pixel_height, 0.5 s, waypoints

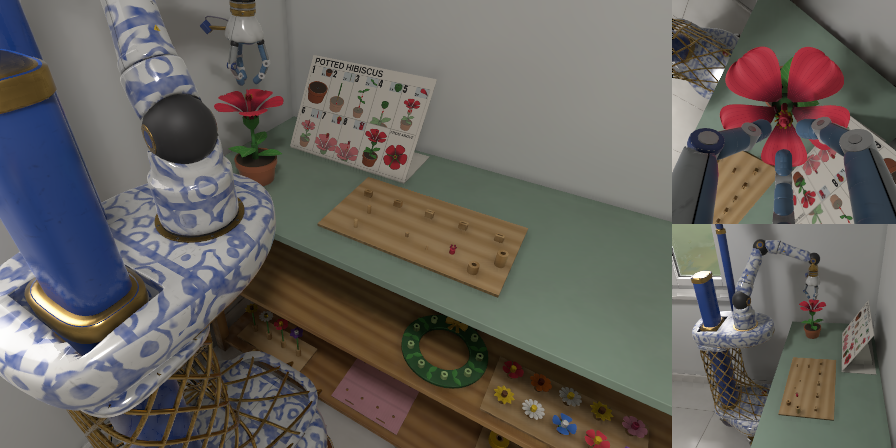R -226 369 1089, -6 100 -1, 48 4 88, 29, tips 0 -23 146, 19 11 146, -20 11 147. Camera 669, 0 61 79, 100 0 0

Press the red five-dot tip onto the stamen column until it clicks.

R303116241502476499499t500500500i499500500m501500500
